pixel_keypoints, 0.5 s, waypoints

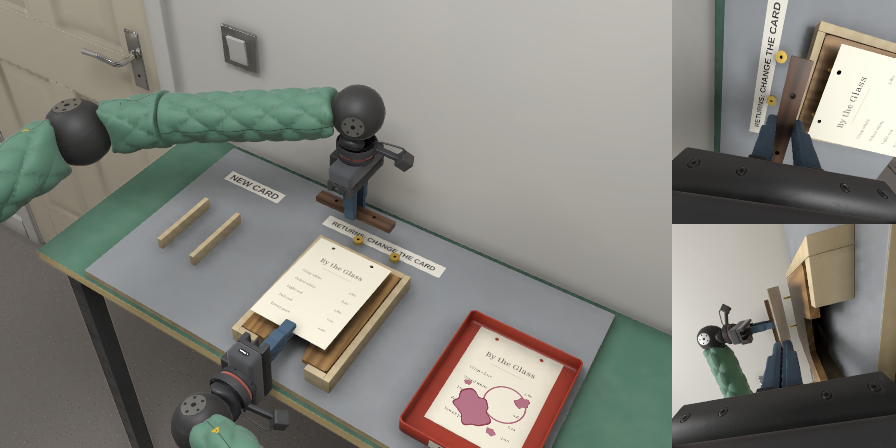R -78 170 1180, 55 -56 63, -3 74 68, 0. L 34 -29 1319, -1 72 69, -54 58 -61, 21. Base. Camera 1026, 0 -72 -69

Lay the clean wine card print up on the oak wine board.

R406732505453649504453661504 L519397500515479505521470495 B500500500
